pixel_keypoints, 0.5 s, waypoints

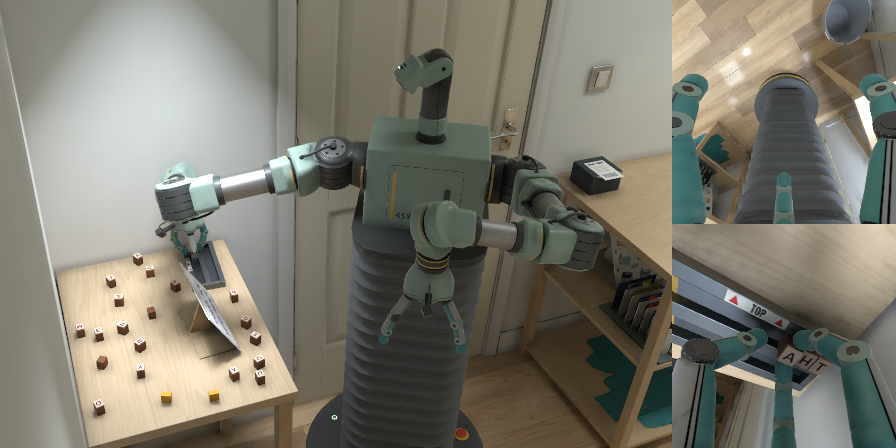R -401 75 2228, 4 81 59, -31 -55 78, 27, tips 0 -26 146, 18 9 146, -16 9 147. L 166 196 1513, -4 83 56, -93 18 -33, 142, tips 0 82 147, 71 -41 147, -71 -41 147. Base. Camera 1361, 4 -83 -56

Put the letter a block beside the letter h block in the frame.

R351483497358543496355526499t500497500i502501500m497501500 L592578500 B500500501
